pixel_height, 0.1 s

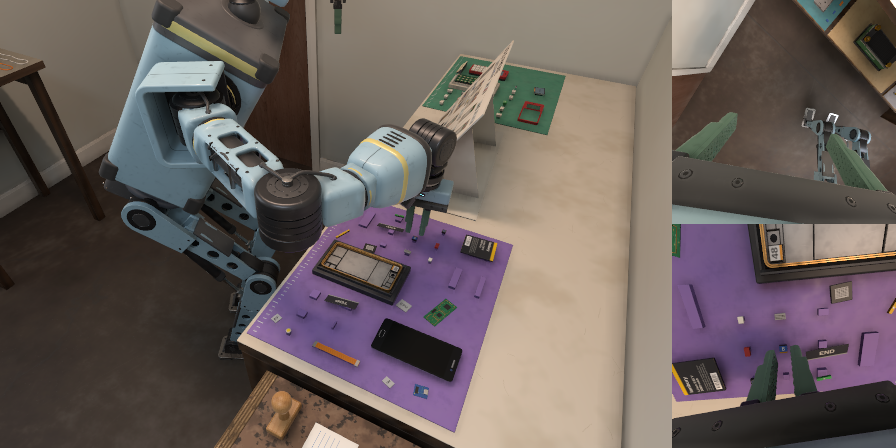R 170 644 689, -1 100 -1, -94 0 33, 17. L 6 480 1451, 0 100 0, 1 0 -100, 110. Base. Camera 689, 0 68 74, 100 0 0

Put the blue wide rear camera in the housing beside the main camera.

R415228035500514499500 L337022208 B500500500
